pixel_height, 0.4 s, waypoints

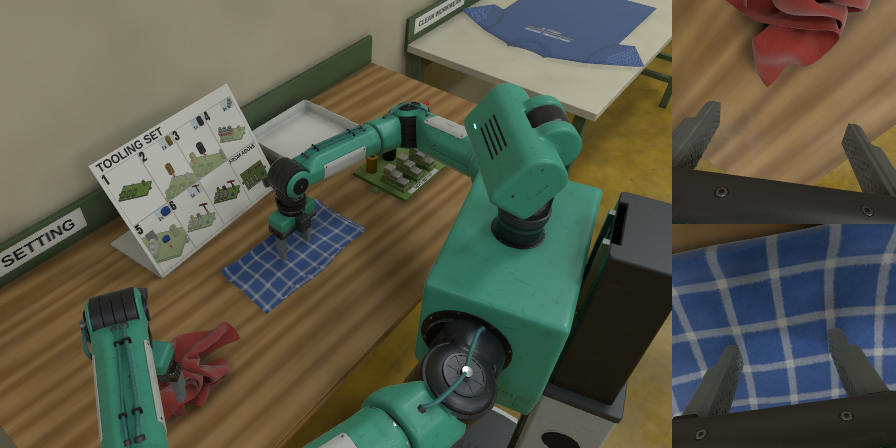R -106 997 967, 0 100 0, 65 0 76, 70. L -322 878 510, -1 100 1, 99 1 -12, 100. Base. Camera 1023, 0 69 72, 100 1 0

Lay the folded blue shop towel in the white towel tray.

R294248012500500500500 L148389145 B500500500
